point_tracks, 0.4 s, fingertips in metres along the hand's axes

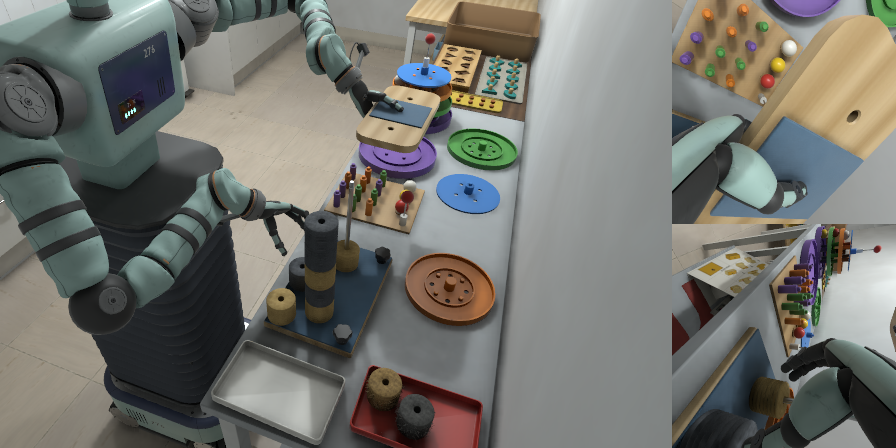R -87 33 994, 50 82 26, 56 -54 63, 72, tips 13 -3 105, 18 82 105, 4 81 105. L 135 -239 1012, 88 35 -33, 5 -74 -67, 15, tips 12 -26 104, 18 -53 105, 4 -53 105. Base. Camera 787, 4 -74 -67
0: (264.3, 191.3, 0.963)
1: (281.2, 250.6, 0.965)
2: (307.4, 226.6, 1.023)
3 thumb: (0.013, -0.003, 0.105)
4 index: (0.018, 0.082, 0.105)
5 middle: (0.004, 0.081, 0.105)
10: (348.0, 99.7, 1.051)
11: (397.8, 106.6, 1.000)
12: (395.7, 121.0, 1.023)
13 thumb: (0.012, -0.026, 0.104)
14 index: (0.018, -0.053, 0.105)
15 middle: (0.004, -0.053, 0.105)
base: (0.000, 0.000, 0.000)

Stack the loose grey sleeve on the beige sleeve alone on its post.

0: (247.3, 196.5, 0.946)
1: (264.2, 256.9, 0.948)
2: (291.9, 232.3, 1.006)
4 index: (0.017, 0.082, 0.105)
5 middle: (0.003, 0.082, 0.105)
10: (347.9, 99.5, 1.050)
11: (397.3, 109.5, 1.004)
12: (396.0, 117.8, 1.018)
13 thumb: (0.013, -0.040, 0.100)
14 index: (0.017, -0.042, 0.102)
15 middle: (0.003, -0.047, 0.103)
